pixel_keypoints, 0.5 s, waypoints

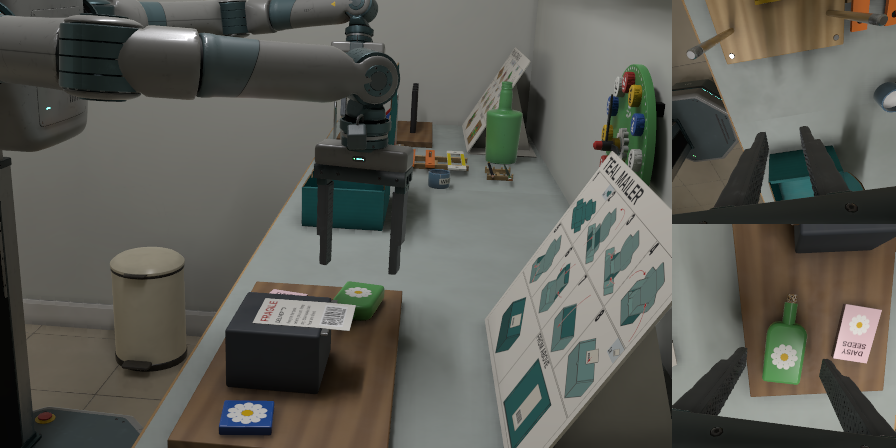R 33 51 1169, -3 95 30, -95 -12 28, 90. L 43 -271 1981, -7 100 -4, 99 6 -12, 40. Base. Camera 1332, 3 -95 -30

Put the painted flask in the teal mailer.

R526461506560588505486573506 L520258500 B500500500
